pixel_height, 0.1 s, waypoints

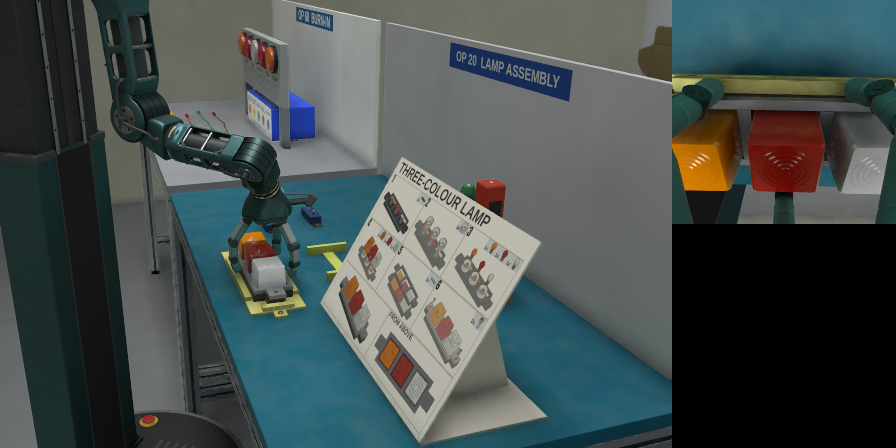R -132 571 1321, 0 100 1, -18 1 -98, 109, tips 0 -63 152, 54 31 153, -54 31 153. Base. Camera 608, 0 35 94, 100 -1 0

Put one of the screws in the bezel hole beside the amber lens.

R267239083500500500499t500499500i500500500m500500499 B500500500
